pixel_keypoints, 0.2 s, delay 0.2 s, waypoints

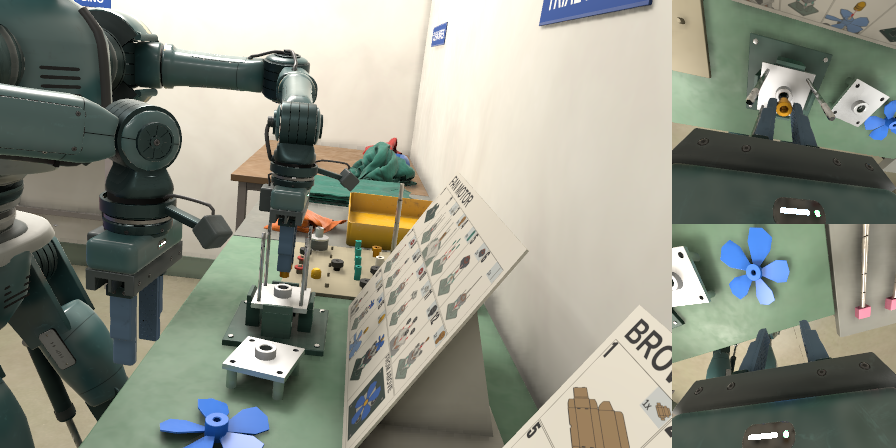R -202 118 605, -10 96 27, -14 26 -96, 43. L -77 56 910, -11 96 27, -4 27 -96, 21. Base. Camera 421, 11 -96 -27

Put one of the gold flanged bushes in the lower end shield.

R304503502316651501287692501 L455458507447574517449567495 B500500500
